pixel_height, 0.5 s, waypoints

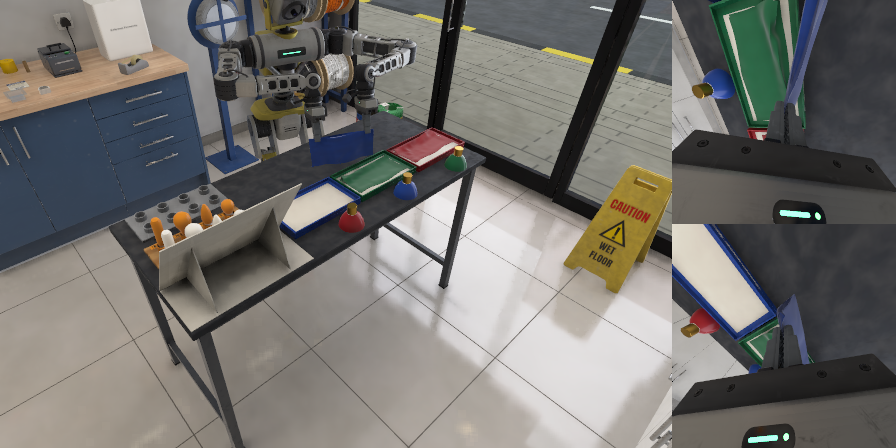R -69 803 1465, 8 97 -24, -32 25 92, 3. L 121 803 1532, 8 97 -23, -33 25 91, 3. Base. Camera 967, 0 64 77, 100 0 0

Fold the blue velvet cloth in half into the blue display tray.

R314144162493493496500 L363134163494493497497 B500500500
